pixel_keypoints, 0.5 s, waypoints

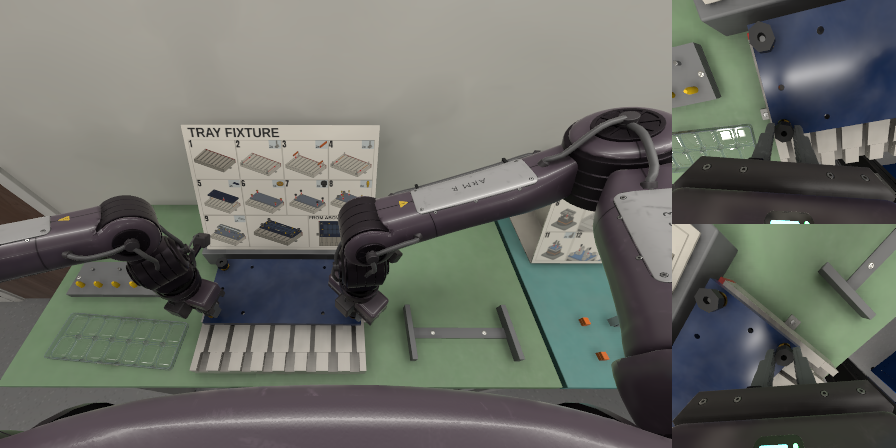R 39 185 597, -1 59 81, 71 58 -41, 25. L -277 184 597, -1 60 80, 96 24 -17, 26. Base. Head 0 54. Camera 675, 0 -59 -81

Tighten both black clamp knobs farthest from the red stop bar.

R521594500522609510513644491 L348592499370647476375604523 B500500500
